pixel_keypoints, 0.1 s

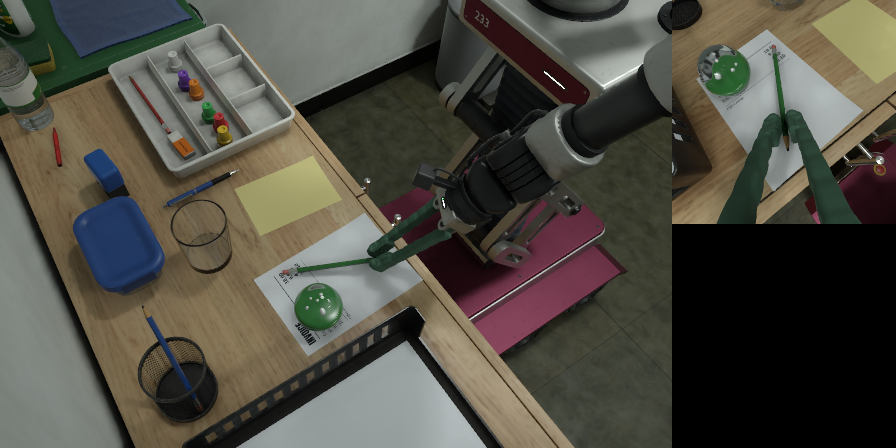R 66 47 880, -64 46 62, -9 -84 54, 5. Camera 799, 0 -55 -84

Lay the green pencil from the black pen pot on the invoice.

R604494508545558509544540506
